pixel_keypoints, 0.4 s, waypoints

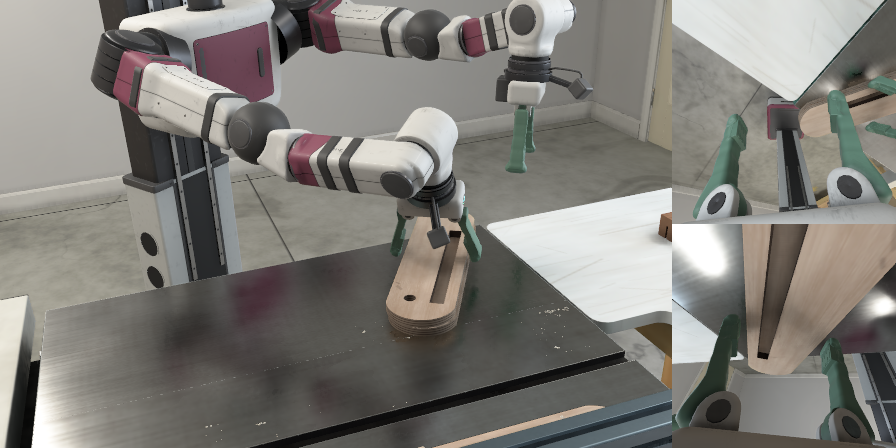R 146 35 1068, 16 67 73, -96 -6 26, 100. L 293 -110 1150, 1 93 38, -35 36 -87, 100. Camera 542, -6 -90 -44

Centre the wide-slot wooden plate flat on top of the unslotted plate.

R591384471636481475553472474 L689282500
